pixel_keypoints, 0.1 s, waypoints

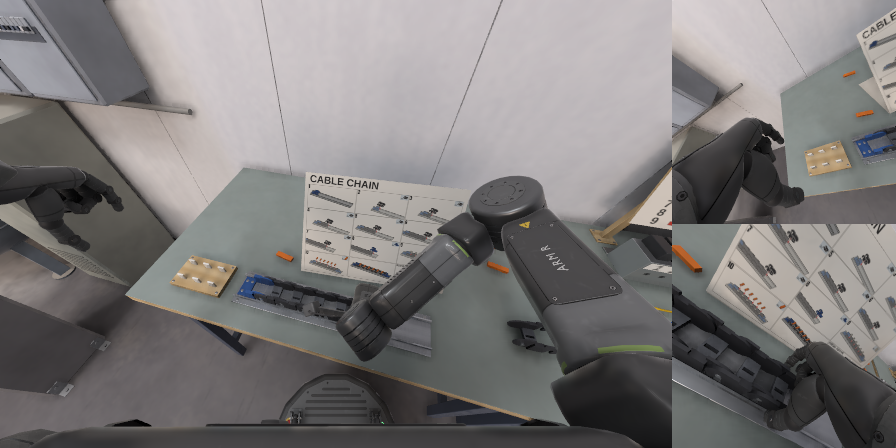R 64 228 587, 3 68 74, 27 -71 65, 45, tips 16 5 124, 16 85 126, 7 44 65, -10 41 57, -22 41 51. L -401 -2 385, 0 66 75, 0 75 -66, 49, tips 15 -3 124, 15 -90 125, 6 -43 74, -10 -40 66, -21 -39 60. Base. Head 0 48. Camera 623, 0 -67 -74

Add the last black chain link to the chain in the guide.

R527597500520652491527608508t499492500i499511500m500500506r500499504l500499504 L192405498248523494278474503t500500500i500500500m500500500r500500499l500500500 B500500500 E505498
